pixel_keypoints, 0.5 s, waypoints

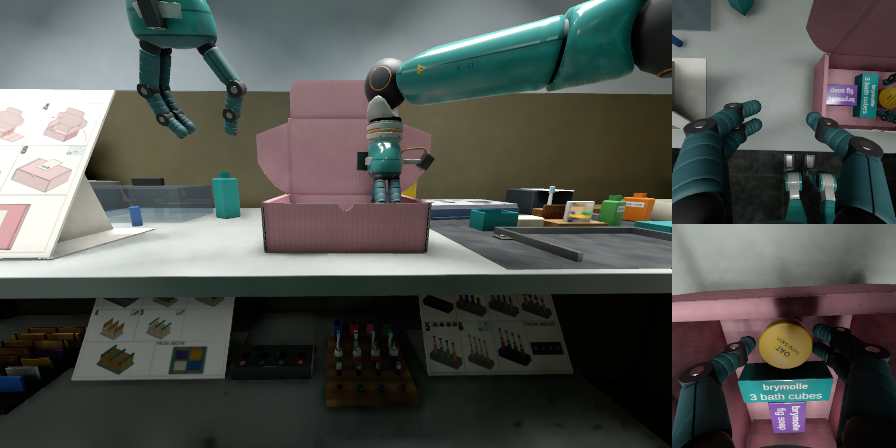R 81 6 410, 0 98 21, 0 21 -98, 63, tips 0 -41 146, 12 39 147, -12 40 147. L -187 -144 322, -1 80 60, 100 1 0, 49, tips 0 34 145, 12 -33 146, -12 -33 147. Base. Head 0 12. Camera 113, 0 -98 -20

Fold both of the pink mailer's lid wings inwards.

R548341460540448472551453450t500499500i500501500m500501500 L350199657401344618370347639t500491500i500509500m500508500 B500500500 E501500
